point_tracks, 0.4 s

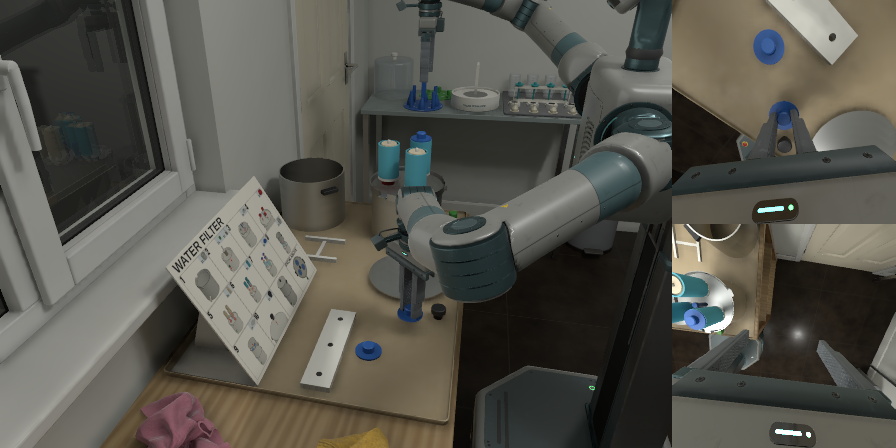R 280 -466 1635, 3 88 48, 25 -47 84, 128. L 166 187 1173, 3 87 48, -55 -39 74, 25. Base. Camera 790, -3 -88 -48
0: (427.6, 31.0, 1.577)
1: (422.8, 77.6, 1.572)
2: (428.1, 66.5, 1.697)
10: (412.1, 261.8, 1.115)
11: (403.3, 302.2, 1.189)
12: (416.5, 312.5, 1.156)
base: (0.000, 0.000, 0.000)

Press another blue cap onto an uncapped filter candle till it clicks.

0: (427.5, 31.2, 1.579)
1: (422.7, 77.7, 1.574)
2: (428.0, 66.7, 1.699)
10: (406.4, 210.9, 1.163)
11: (399.8, 253.9, 1.234)
12: (409.3, 260.3, 1.209)
